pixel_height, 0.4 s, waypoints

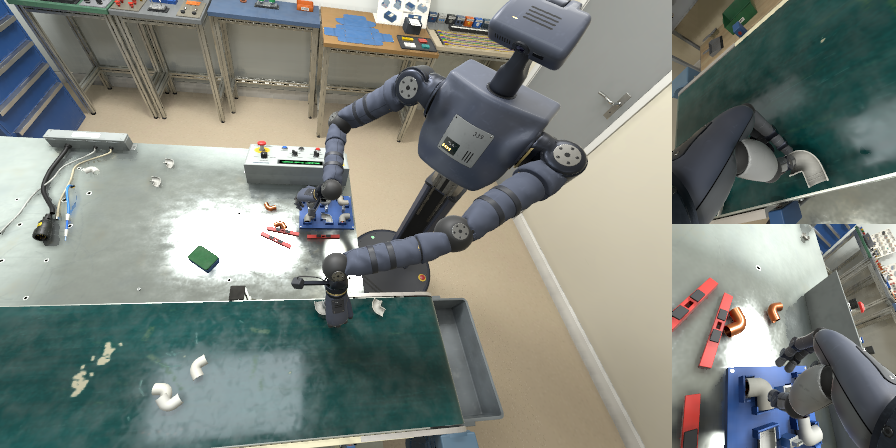R -5 937 691, 7 99 9, -87 2 49, 31, tips 15 23 125, 24 70 125, 6 70 125, -10 41 65, -22 39 59. L 87 860 243, -3 98 22, -23 -22 95, 0, tips 15 -39 124, 16 -52 126, 6 -44 74, -10 -40 65, -21 -39 59. Base. Camera 1011, 11 83 55, 99 -13 0

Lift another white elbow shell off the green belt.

R296205087508449452503t500498500i500502500m500502501r500499501l500500499 L329311181500500500500t500498499i500502499m500500497r500500497l499500499 B500500501
